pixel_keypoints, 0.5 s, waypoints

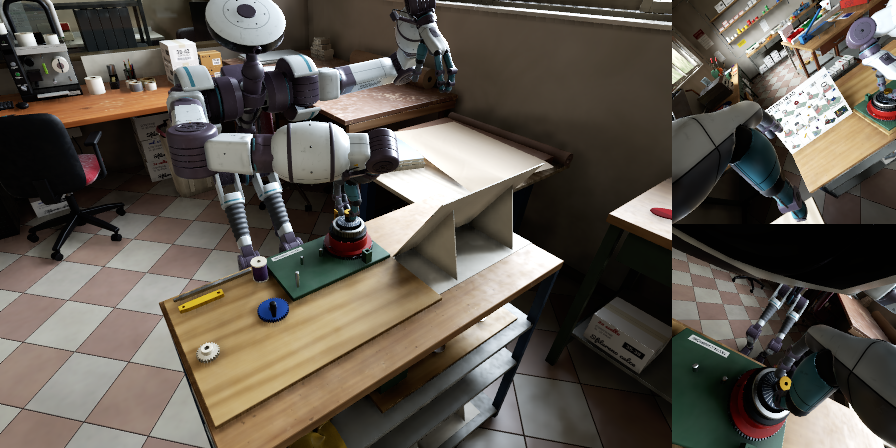R 34 -37 1116, 1 83 55, -50 -48 73, 21, tips 21 33 153, 34 72 155, 9 77 155. L 306 -465 1264, 0 83 56, -49 -49 72, 119, tips 21 14 152, 30 -130 154, 6 -130 154. Base. Camera 746, 0 -83 -56

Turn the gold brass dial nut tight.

R511424500511483505510477495t500509499i498497499m499495499 L597227500 B500500500
